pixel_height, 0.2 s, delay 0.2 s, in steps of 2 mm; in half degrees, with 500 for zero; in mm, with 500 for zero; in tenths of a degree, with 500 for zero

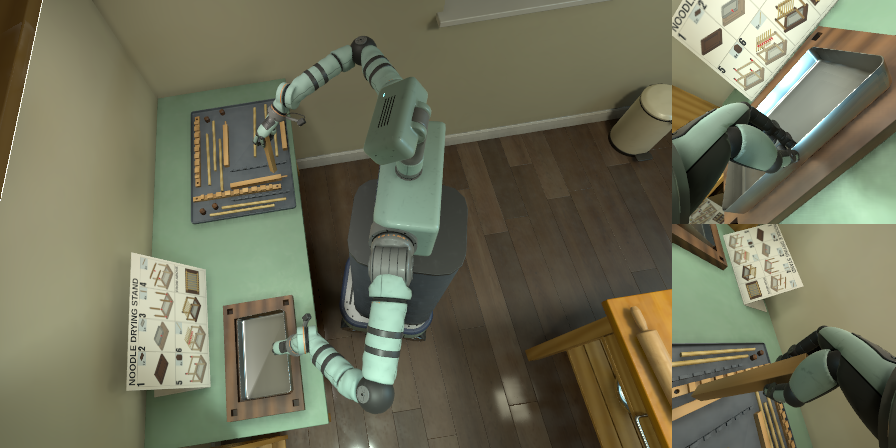R -330 1227 879, -26 96 3, -72 -18 -67, 16, tips 12 21 104, 18 48 107, 3 52 105. L -255 1430 203, 3 100 1, 99 -4 15, 0, tips 13 -34 104, 18 -44 105, 4 -45 105. Base. Camera 2300, -6 91 41, 100 6 0

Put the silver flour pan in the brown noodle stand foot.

R264142536500500500485t502511498i499490497m500500500 L280349435499500500500t502486495i499511495m500504498 B500500500
